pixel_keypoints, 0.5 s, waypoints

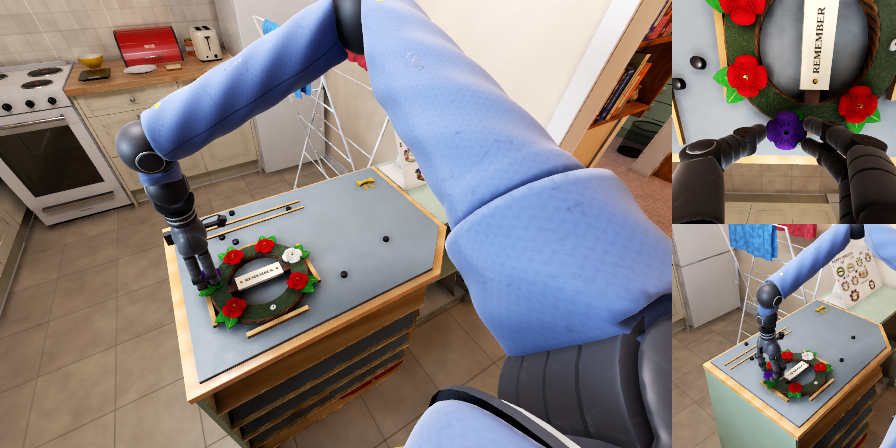R -333 120 752, -1 73 68, 43 61 -66, 45, tips 0 -34 176, 15 34 178, -15 35 178. Base. Camera 683, 0 -74 -68

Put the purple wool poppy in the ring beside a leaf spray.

R361522497373561491377582504t500510498i500492498m500492498 B500500500
